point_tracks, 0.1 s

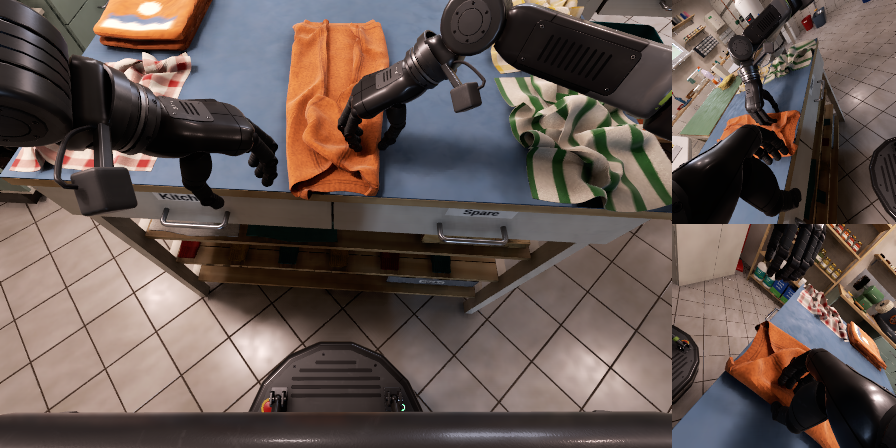R 59 -136 539, 0 47 88, -100 -3 2, 26, tips 16 28 123, 21 69 125, 4 71 125, -12 67 122, -27 69 109. L -119 -46 398, 0 47 88, -82 51 -27, 50, tips 15 -14 124, 22 -80 125, 4 -79 126, -13 -79 122, -28 -81 110. Base. Head 0 56. Camera 1297, 0 -47 -88
0: (378.9, 80.9, 0.433)
1: (384.2, 142.7, 0.539)
2: (356.5, 142.0, 0.539)
3: (0.016, 0.028, 0.123)
4: (0.021, 0.069, 0.125)
5: (0.004, 0.071, 0.125)
6: (-0.012, 0.067, 0.122)
7: (-0.027, 0.069, 0.109)
10: (205.0, 111.2, 0.292)
11: (213.7, 200.1, 0.388)
12: (264.3, 173.1, 0.407)
13: (0.015, -0.014, 0.124)
14: (0.022, -0.080, 0.125)
15: (0.004, -0.079, 0.126)
16: (-0.013, -0.079, 0.122)
17: (-0.028, -0.081, 0.110)
base: (0.000, 0.000, 0.000)
head: (-0.002, 0.979)

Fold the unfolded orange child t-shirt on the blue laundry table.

0: (378.9, 80.9, 0.433)
1: (382.0, 142.7, 0.539)
2: (358.8, 142.1, 0.539)
3: (0.015, 0.034, 0.123)
4: (0.021, 0.066, 0.125)
5: (0.004, 0.069, 0.125)
6: (-0.012, 0.065, 0.122)
7: (-0.027, 0.068, 0.109)
10: (205.2, 111.3, 0.291)
11: (213.9, 200.1, 0.388)
12: (264.4, 173.2, 0.407)
13: (0.015, -0.015, 0.124)
14: (0.021, -0.079, 0.125)
15: (0.004, -0.078, 0.126)
16: (-0.013, -0.080, 0.122)
head: (0.000, 0.978)
